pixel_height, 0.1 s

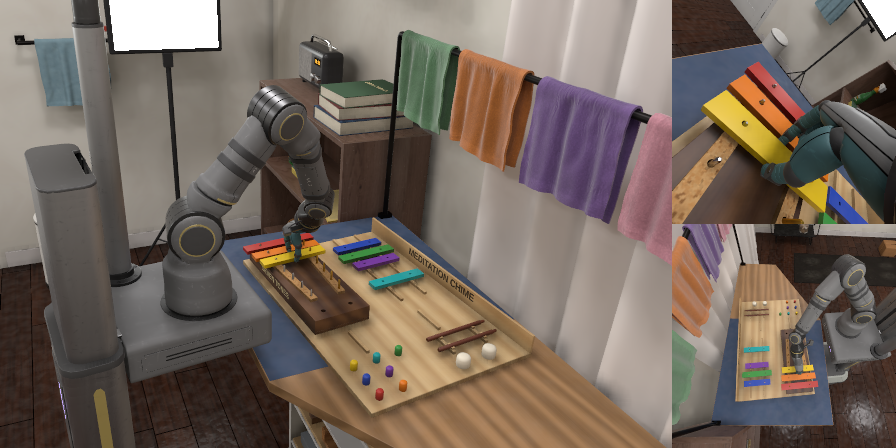R -75 764 1377, 0 100 0, -49 0 87, 16, tips 13 19 105, 13 57 105, 5 37 57. Base. Camera 838, 2 44 90, 100 -4 0

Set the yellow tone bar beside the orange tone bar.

R292254072500500500485t501507498i501494499m500500500 B500500500
